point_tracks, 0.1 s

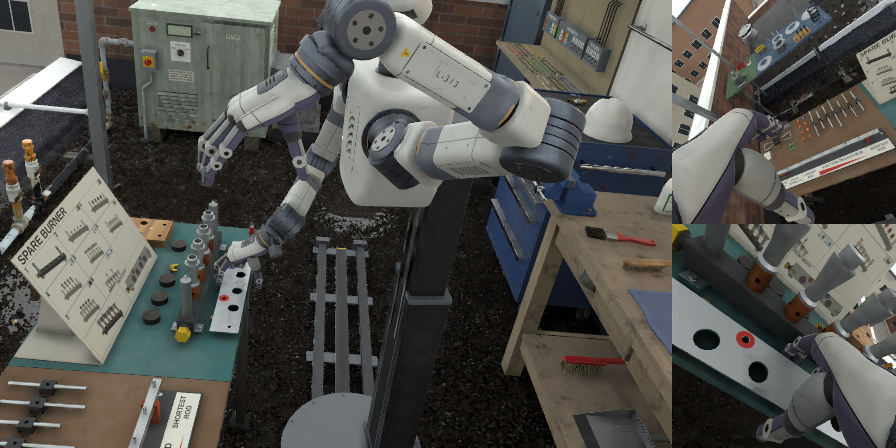R -255 152 1565, -15 85 51, -99 -12 -8, 88, tips 15 -4 125, 24 99 125, 6 99 125, -10 40 66, -21 39 59. L -99 -68 747, -10 85 52, 99 2 16, 96, tips 15 12 123, 21 -106 124, 4 -106 125, -13 -107 122, -28 -104 102. Base. Camera 1832, 10 -85 -52
0: (241.6, 243.1, 1.504)
1: (259.0, 283.1, 1.570)
2: (217.9, 278.4, 1.561)
3: (0.015, -0.004, 0.125)
4: (0.024, 0.099, 0.125)
5: (0.006, 0.099, 0.125)
6: (-0.010, 0.040, 0.066)
7: (-0.021, 0.039, 0.059)
10: (259.7, 76.2, 0.685)
11: (302.2, 170.9, 0.756)
12: (209.4, 167.9, 0.738)
13: (0.015, 0.012, 0.123)
14: (0.021, -0.106, 0.124)
15: (0.004, -0.106, 0.125)
16: (-0.013, -0.107, 0.122)
17: (-0.028, -0.104, 0.102)
base: (0.000, 0.000, 0.000)

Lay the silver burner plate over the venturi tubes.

0: (240.2, 242.7, 1.503)
1: (258.1, 282.5, 1.569)
2: (217.3, 278.2, 1.560)
4: (0.024, 0.098, 0.125)
5: (0.007, 0.099, 0.125)
6: (-0.010, 0.041, 0.066)
10: (260.1, 76.1, 0.685)
11: (302.5, 170.8, 0.756)
12: (209.7, 167.8, 0.738)
